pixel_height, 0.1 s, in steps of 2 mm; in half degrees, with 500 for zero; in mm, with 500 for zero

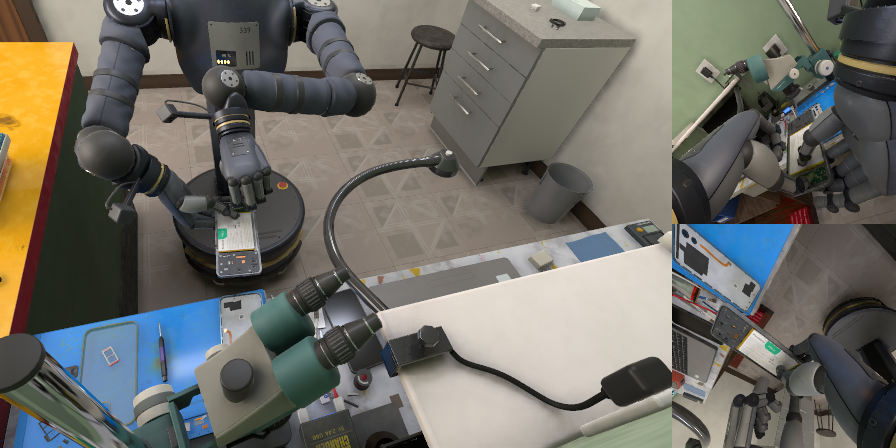R -115 535 485, 96 14 24, -14 99 -1, 1, tips 22 54 118, 22 69 129, 5 70 125, -9 71 116, -30 64 111. L -96 520 469, 16 95 -27, -33 31 89, 25, tips 24 2 123, 19 -31 83, 6 -44 74, -10 -40 66, -21 -39 60. Camera 1427, 11 74 66, 99 -14 0

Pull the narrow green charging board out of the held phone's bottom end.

R234208446501499500499t497517488i498476493m500492503r501499499l500500500 L244213454497498499486t502477501i500500501m500500500r499500500l501500500
